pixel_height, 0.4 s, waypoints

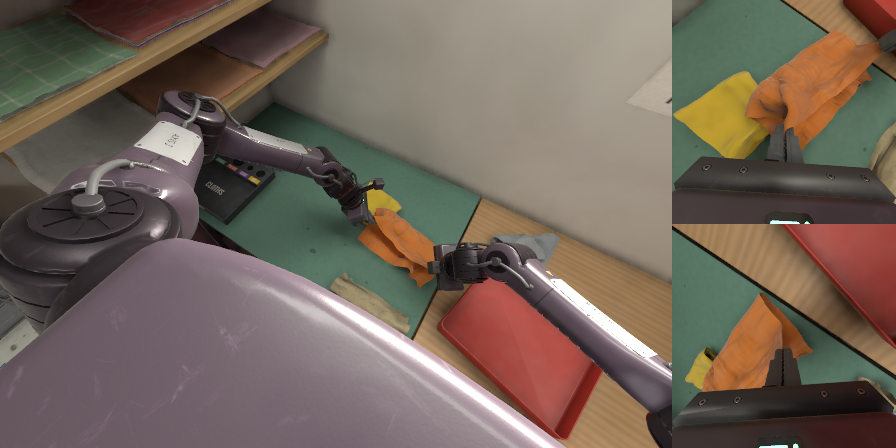R 275 722 276, -1 95 32, 3 32 -95, 1. L 108 724 440, 50 87 0, 1 -1 -100, 2. Base. Head 35 59. Camera 807, 0 86 51, 100 0 0

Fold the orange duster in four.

R425275063492499499499 L365226061501497500501 B500500500
